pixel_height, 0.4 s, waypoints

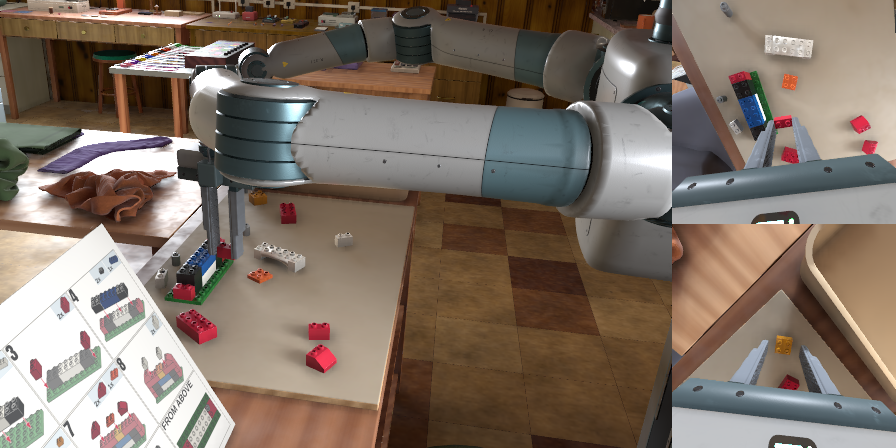R -155 526 1387, 0 100 0, 86 0 50, 58. L -163 481 975, 2 100 0, 94 -1 -34, 30. Base. Camera 580, 1 41 91, 100 -3 0

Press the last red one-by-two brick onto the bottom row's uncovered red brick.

R257183055 L179262086499484501490 B500500500
